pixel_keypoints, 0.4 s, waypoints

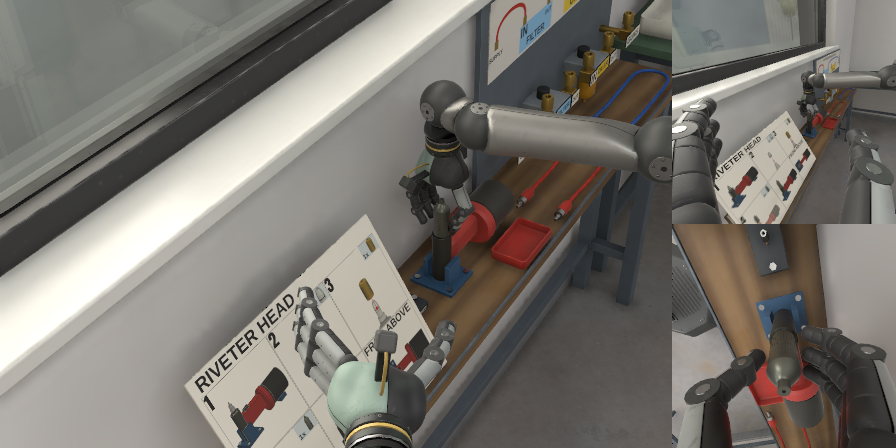R 191 -14 1564, 7 78 63, -70 -41 59, 37, tips 0 -28 145, 23 26 146, 0 26 147, -23 26 146. L 39 104 896, 1 -57 82, 99 12 7, 126, tips 0 76 145, 23 -74 147, 0 -74 147, -23 -74 147. Base. Camera 1127, -8 -78 -62

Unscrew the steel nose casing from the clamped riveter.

R605405500609498500601476499t500508500i500493500m500492500r500493500 L540779500606661500467637500 B500500500
